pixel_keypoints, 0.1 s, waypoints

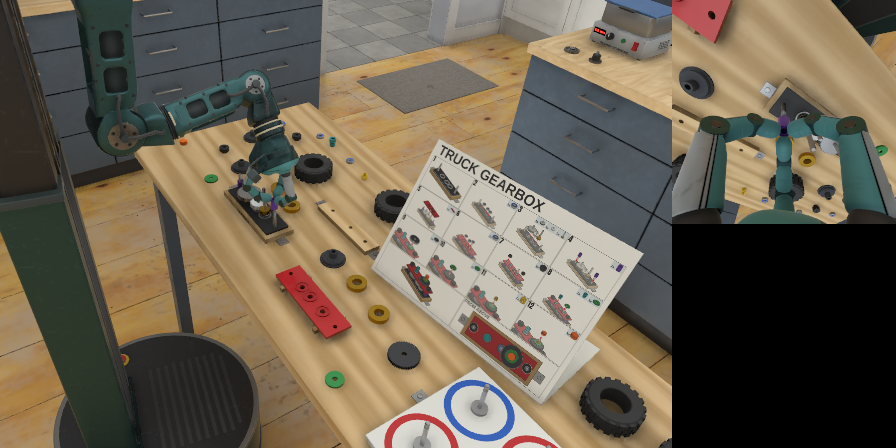R -132 -49 1244, -6 78 63, -65 -50 57, 10, tips 0 -14 136, 12 7 136, -11 6 136. Base. Camera 836, 5 -78 -63

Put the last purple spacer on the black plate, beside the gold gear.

R437398504441472506435465502t500506496i492494494m507495494 B500500500
